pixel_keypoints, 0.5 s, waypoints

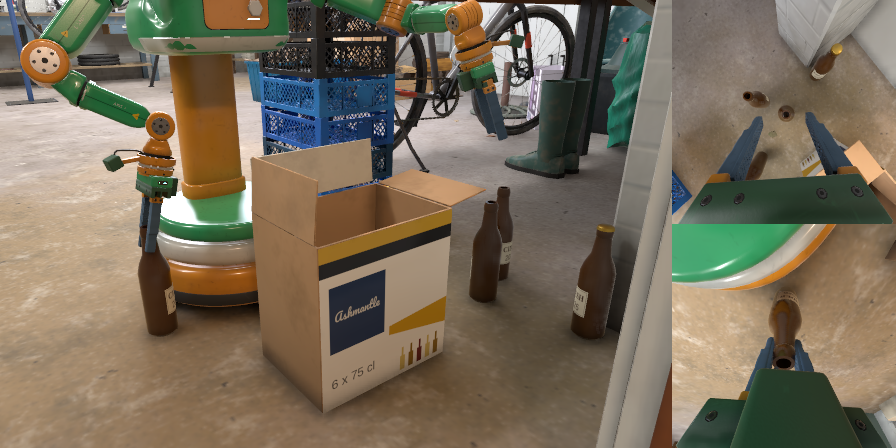R -367 37 981, -18 97 18, 64 26 -72, 25. L 325 -190 1026, 37 87 33, 1 35 -94, 63. Camera 573, -2 -94 -35

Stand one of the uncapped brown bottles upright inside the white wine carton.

R357421330346526323352531340 L645276505670364503658354503
